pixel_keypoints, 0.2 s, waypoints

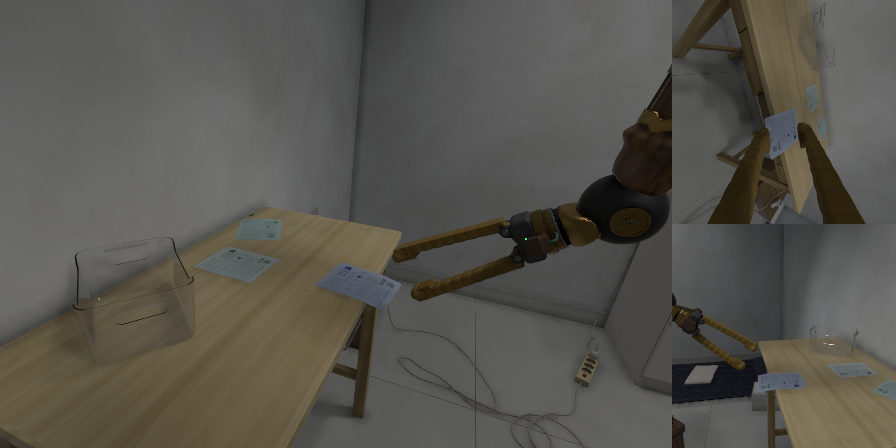R 145 90 644, -75 35 57, -46 -89 -6, 56. Camera 395, 6 -93 -37

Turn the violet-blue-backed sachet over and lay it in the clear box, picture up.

R637571563585616557570566555
